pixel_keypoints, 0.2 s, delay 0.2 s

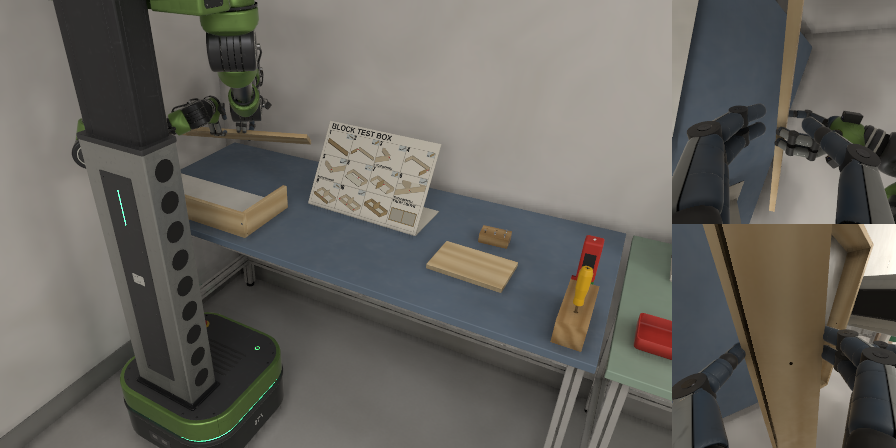R -344 -347 2049, -14 98 -12, -15 -14 -98, 78, tips 0 -49 145, 12 46 146, -12 46 146. L -413 -364 1961, 13 24 96, 12 -97 23, 39, tips 0 29 145, 12 -28 147, -12 -28 147. Base. Camera 905, -1 -86 -50

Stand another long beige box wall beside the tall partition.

R414318500412368496406357503t500546488i500462492m500462492 L377331507390340508386366507t500500500i500500500m500499500
